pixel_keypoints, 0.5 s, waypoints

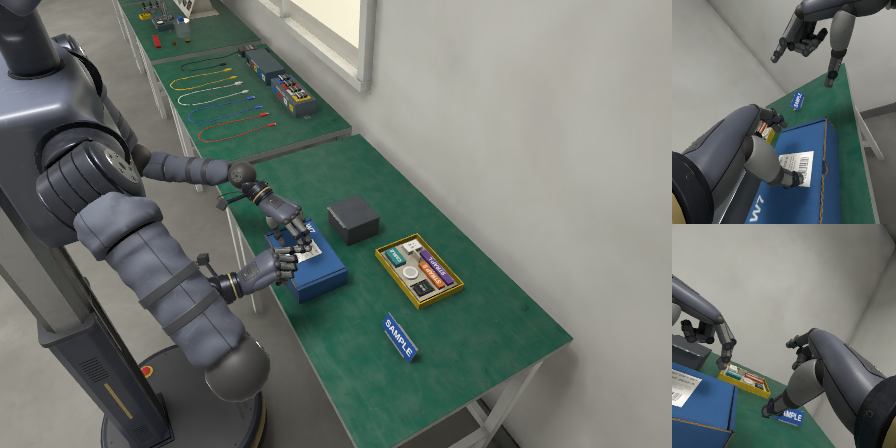R -95 96 1015, 73 12 67, 53 -72 -45, 70, tips 15 -12 123, 16 104 124, 7 43 74, -10 40 66, -22 39 59. L -112 51 1152, 33 83 45, -73 -8 68, 76, tips 14 1 124, 23 -89 126, 6 -90 126, -10 -40 66, -21 -39 59. Base. Camera 1753, 1 -72 -69

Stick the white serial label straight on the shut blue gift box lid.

R414556500448581502469538499t500500500i500501500m500500500r500500500l500500500 L416411529421469533448471522t501511499i500484498m500483500r500500500l500500500 B500500500
